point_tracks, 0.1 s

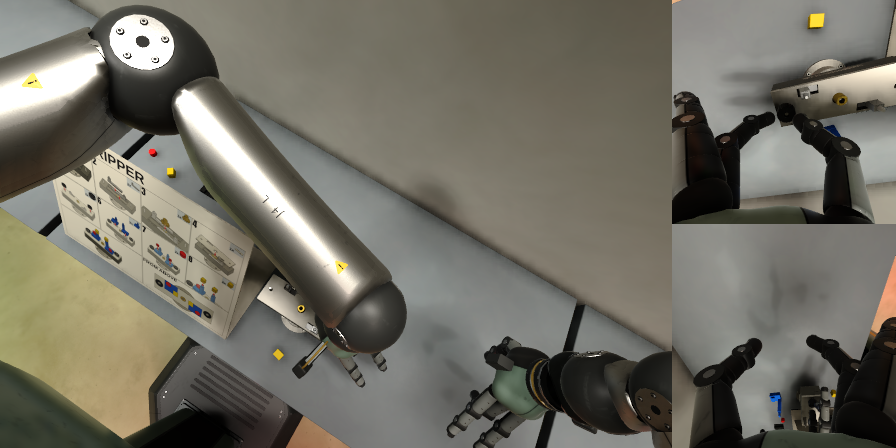R 252 257 552, -11 37 92, -52 77 -37, 52, tips 0 -35 145, 23 103 129, 0 34 147, -23 103 129. L -2 195 604, -11 36 93, -65 -73 21, 20, tips 0 19 145, 23 -96 135, 0 -18 146, -23 -102 129. Base. Camera 1582, 11 -36 -93
0: (531.5, 380.8, 0.441)
1: (491.3, 355.6, 0.565)
2: (476.5, 395.8, 0.539)
3: (0.000, -0.035, 0.145)
4: (0.023, 0.103, 0.129)
5: (0.000, 0.034, 0.147)
6: (-0.023, 0.103, 0.129)
10: (341.9, 323.8, 0.493)
11: (326.7, 319.8, 0.608)
12: (340.7, 337.1, 0.600)
13: (0.000, 0.019, 0.145)
14: (0.023, -0.096, 0.135)
15: (0.000, -0.018, 0.146)
16: (-0.023, -0.102, 0.129)
base: (0.000, 0.000, 0.000)

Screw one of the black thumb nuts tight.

0: (531.1, 380.6, 0.442)
1: (491.0, 355.5, 0.566)
2: (476.3, 395.6, 0.539)
3: (0.000, -0.036, 0.145)
10: (342.5, 323.3, 0.494)
11: (323.9, 323.8, 0.606)
12: (343.9, 331.9, 0.605)
13: (0.000, 0.020, 0.145)
14: (0.023, -0.099, 0.132)
15: (0.000, -0.018, 0.147)
